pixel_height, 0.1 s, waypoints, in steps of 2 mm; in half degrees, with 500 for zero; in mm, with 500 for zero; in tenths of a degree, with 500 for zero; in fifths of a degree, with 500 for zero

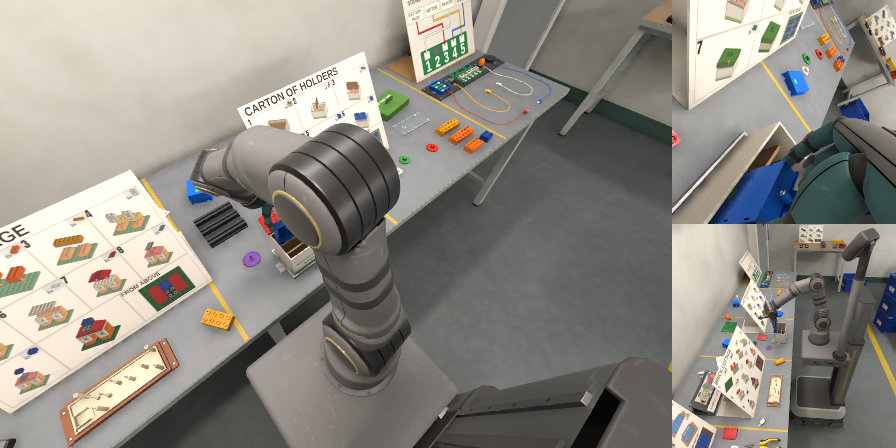R -117 540 391, 5 99 -17, 77 7 63, 37, tips 13 5 104, 13 72 105, 5 37 57. Base. Head -40 55. Camera 1467, 0 82 58, 100 0 0

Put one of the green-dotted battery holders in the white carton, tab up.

R284221460501500498486t500505500i500495500m500500500 B501499500
